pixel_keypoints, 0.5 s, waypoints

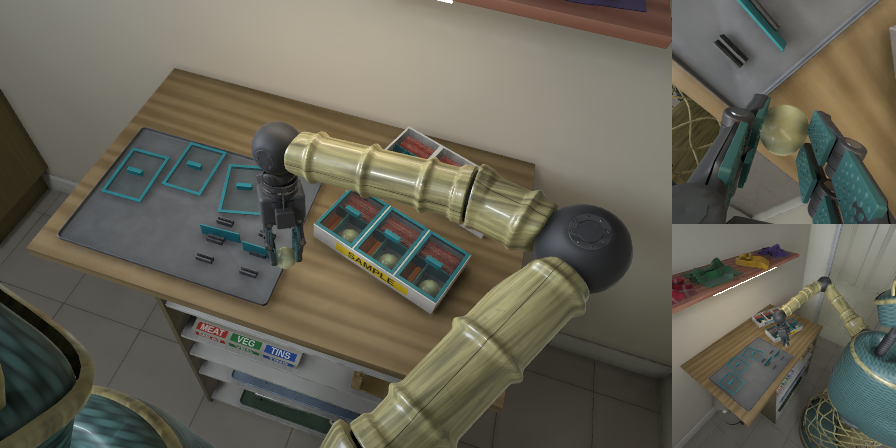R -100 48 996, -1 76 65, 97 -14 18, 35. Base. Camera 954, 5 -58 -82

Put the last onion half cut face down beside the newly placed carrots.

R545422547530496544551486549 B500500500
